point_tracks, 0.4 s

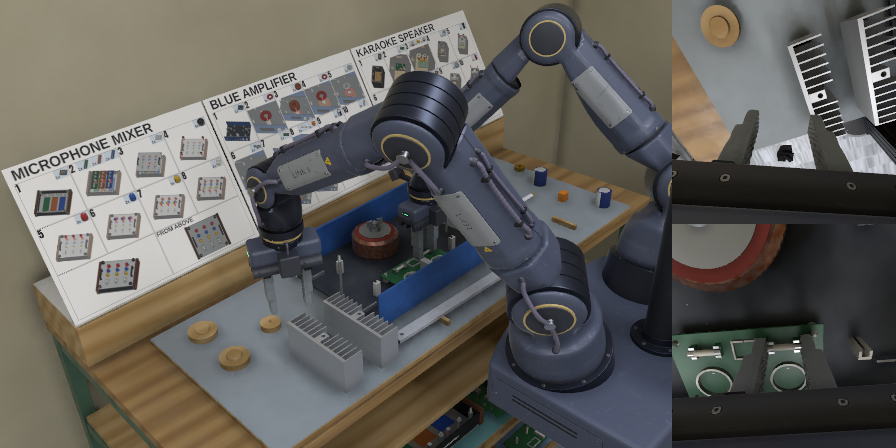R 185 51 1515, 6 86 51, 74 -38 55, 31. L -75 126 1195, 7 85 51, 96 -20 21, 46. Base. Camera 1730, -6 -85 -51
0: (424.1, 197.1, 1.454)
1: (415.6, 252.6, 1.501)
2: (432.1, 242.8, 1.529)
10: (281.6, 238.3, 1.133)
11: (308.7, 295.7, 1.202)
12: (269.4, 304.8, 1.188)
base: (0.000, 0.000, 0.000)

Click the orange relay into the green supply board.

0: (424.4, 194.4, 1.450)
1: (413.5, 251.5, 1.494)
2: (434.9, 238.8, 1.530)
10: (281.8, 238.3, 1.133)
11: (308.9, 295.7, 1.201)
12: (269.6, 304.7, 1.187)
